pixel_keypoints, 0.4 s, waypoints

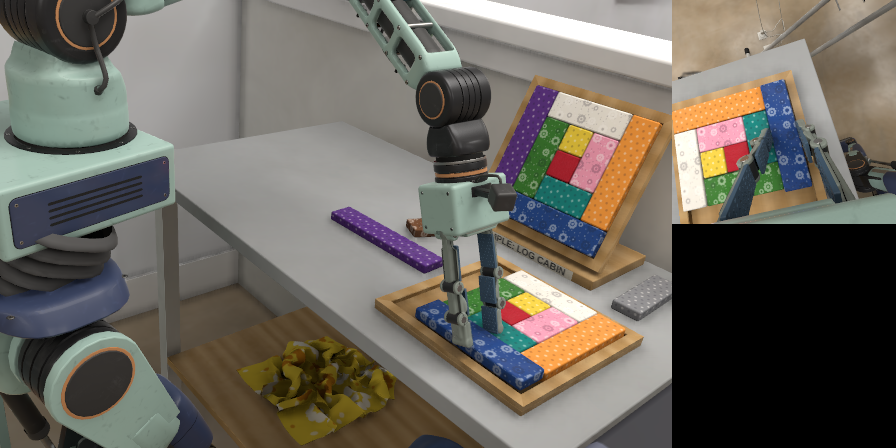R 177 123 852, 14 98 17, -79 21 -57, 43. Base. Camera 521, 8 -89 -44

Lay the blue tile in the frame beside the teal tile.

R629506500658631503619658497
